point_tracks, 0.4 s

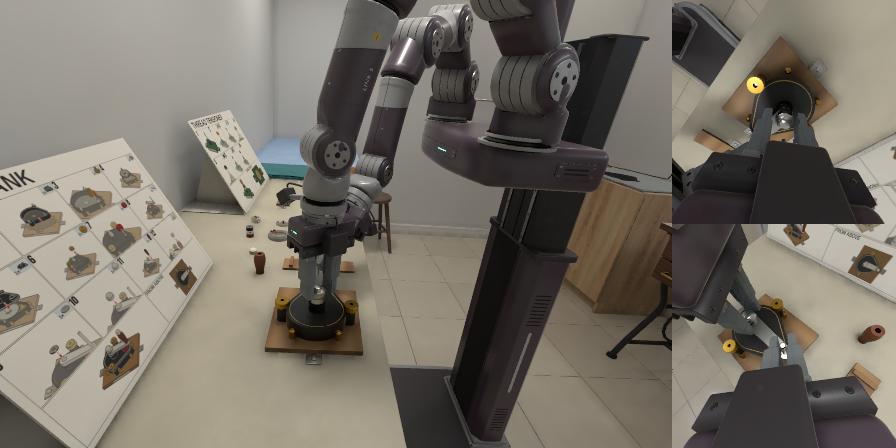R -34 67 626, -51 80 -33, -80 -29 53, 12. L -29 102 552, -8 92 38, -81 17 -56, 33. Base. Camera 387, 7 -92 -38
0: (348.8, 208.5, 0.665)
1: (323.6, 262.0, 0.617)
2: (310.3, 256.0, 0.634)
10: (321.9, 217.7, 0.506)
11: (303.5, 289.8, 0.537)
12: (330.6, 281.1, 0.567)
base: (0.000, 0.000, 0.000)

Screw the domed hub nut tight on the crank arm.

0: (348.8, 208.6, 0.665)
1: (323.6, 261.9, 0.617)
2: (310.3, 255.9, 0.634)
10: (321.9, 217.6, 0.506)
11: (315.8, 294.6, 0.527)
12: (318.5, 276.8, 0.576)
